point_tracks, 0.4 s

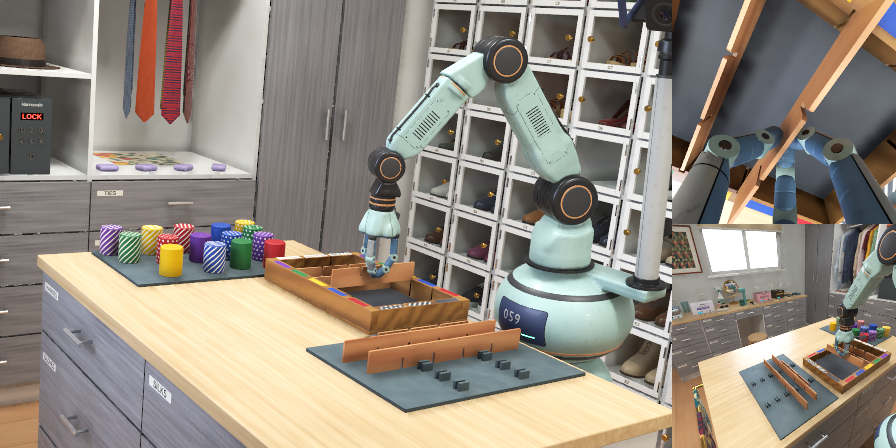R 91 110 2060, -9 97 23, 57 24 -79, 0, tips 0 -9 146, 5 5 146, -5 5 145. Base. Camera 601, 10 -97 -20
0: (379.4, 220.3, 2.033)
1: (371.6, 269.3, 2.068)
2: (376.8, 271.7, 2.053)
3: (0.000, -0.009, 0.146)
4: (0.005, 0.005, 0.146)
5: (-0.005, 0.005, 0.145)
base: (0.000, 0.000, 0.000)

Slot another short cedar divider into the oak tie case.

0: (380.5, 226.6, 2.039)
1: (367.0, 273.4, 2.086)
2: (381.2, 280.2, 2.043)
3: (0.000, 0.018, 0.127)
4: (-0.025, -0.014, 0.116)
5: (0.025, -0.015, 0.116)
